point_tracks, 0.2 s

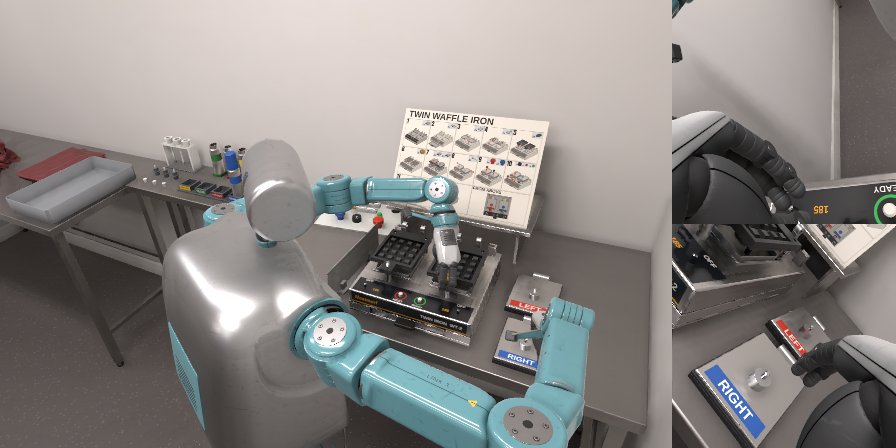R 424 270 989, 9 84 54, 29 -54 79, 96, tips 15 -24 117, 21 117 118, 4 117 118. L 260 141 1143, 7 85 52, -9 -52 85, 11, tips 17 -35 124, 23 -60 126, 7 -61 126. Base. Camera 909, -9 -84 -54
0: (545.9, 309.9, 0.925)
1: (539.0, 374.2, 0.943)
2: (536.0, 332.1, 1.035)
3: (0.015, -0.024, 0.117)
4: (0.021, 0.117, 0.118)
5: (0.004, 0.117, 0.118)
10: (445.1, 240.2, 1.080)
11: (440.6, 277.6, 1.156)
12: (444.1, 285.4, 1.130)
13: (0.017, -0.035, 0.124)
14: (0.023, -0.060, 0.126)
15: (0.007, -0.061, 0.126)
base: (0.000, 0.000, 0.000)

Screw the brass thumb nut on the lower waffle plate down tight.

0: (546.2, 309.3, 0.926)
1: (539.2, 373.5, 0.945)
2: (536.2, 331.6, 1.037)
3: (0.014, -0.023, 0.117)
5: (0.004, 0.118, 0.119)
10: (447.7, 233.3, 1.085)
11: (438.7, 264.4, 1.184)
12: (452.6, 285.0, 1.113)
13: (-0.012, 0.009, 0.117)
14: (0.023, -0.073, 0.126)
15: (0.007, -0.073, 0.126)
